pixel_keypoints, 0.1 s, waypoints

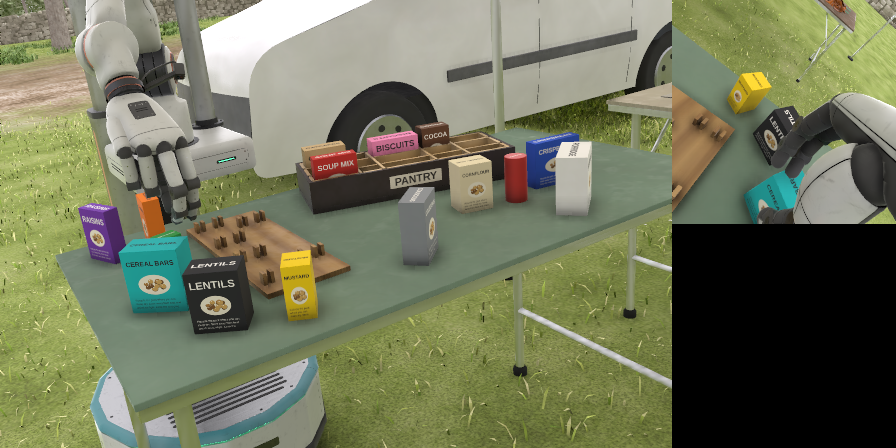R -267 -30 1148, 12 93 34, 53 23 -82, 47, tips 21 32 177, 33 101 178, 9 101 178, -14 57 94, -30 56 84. Base. Camera 491, -12 -93 -34

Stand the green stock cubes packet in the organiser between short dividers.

R308373549315467543331476553t500500500i500500500m500500499r500500500l500500500 B500500500
